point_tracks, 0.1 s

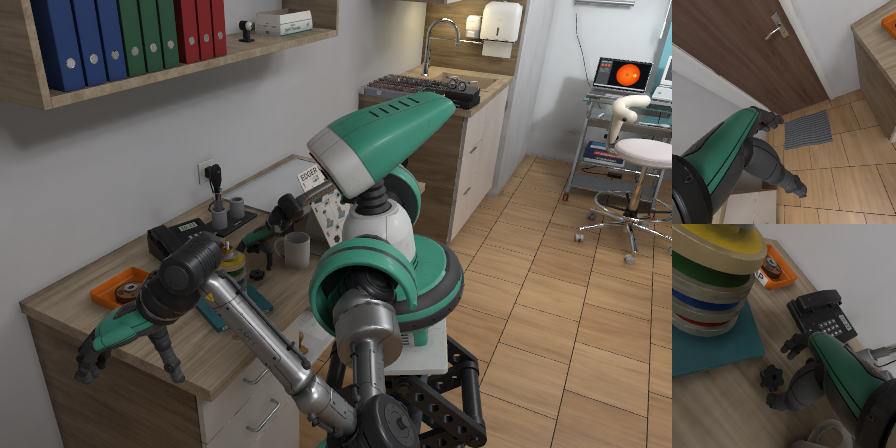R -241 123 1634, -4 89 45, -99 -10 12, 68, tips 15 7 124, 24 91 125, 6 87 125, -10 40 66, -21 39 59. L -279 205 767, -3 89 46, 99 9 -12, 96, tips 15 12 123, 21 -106 124, 4 -106 125, -13 -107 122, -28 -104 102. Base. Camera 914, 3 -89 -46
0: (253.2, 228.5, 1.580)
1: (268.7, 265.7, 1.629)
2: (240.3, 262.6, 1.639)
3: (0.015, 0.007, 0.124)
4: (0.024, 0.091, 0.125)
5: (0.006, 0.087, 0.125)
6: (-0.010, 0.040, 0.066)
7: (-0.021, 0.039, 0.059)
10: (123.8, 298.5, 0.712)
11: (175.9, 374.2, 0.759)
12: (98.0, 363.7, 0.774)
13: (0.015, 0.012, 0.123)
14: (0.021, -0.106, 0.124)
15: (0.004, -0.106, 0.125)
16: (-0.013, -0.107, 0.122)
17: (-0.028, -0.104, 0.102)
base: (0.000, 0.000, 0.000)

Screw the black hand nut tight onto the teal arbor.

0: (253.7, 232.3, 1.585)
1: (267.9, 269.2, 1.634)
2: (242.0, 266.3, 1.643)
3: (0.015, 0.010, 0.124)
4: (0.024, 0.086, 0.125)
5: (0.006, 0.084, 0.125)
6: (-0.010, 0.040, 0.065)
10: (123.9, 298.4, 0.712)
11: (175.9, 374.1, 0.760)
12: (98.0, 363.6, 0.774)
